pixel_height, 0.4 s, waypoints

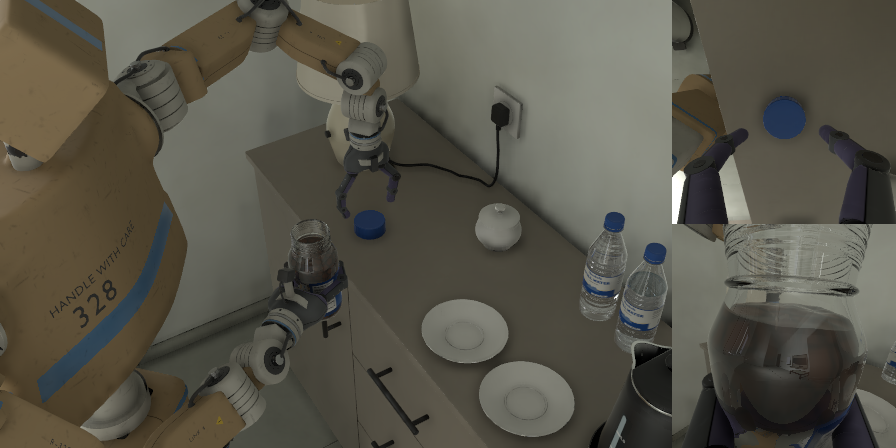R -69 915 993, 42 -1 91, 91 -3 -42, 0, tips 0 -11 135, 0 4 135. L 2 1035 1280, 0 100 0, 90 0 44, 83, tips 0 49 146, 0 -50 147. Camera 1103, -4 65 76, 100 6 0

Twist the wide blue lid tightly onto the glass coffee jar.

R327258188499500500500t500519490i500474481 L369215035500500500474t500491500i500519500
